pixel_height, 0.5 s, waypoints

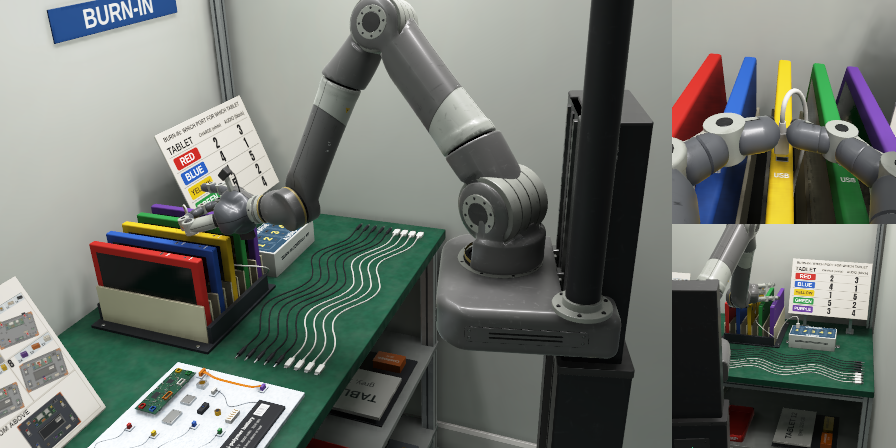R -361 609 1422, -89 21 40, 40 -4 92, 4, tips 0 -15 159, 30 95 176, 0 12 161, -30 121 160. Base. Camera 854, -2 41 91, 100 6 0

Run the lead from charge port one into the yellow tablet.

R189218238500500500497t500514491i500500499m500481488r500505495 B500500500
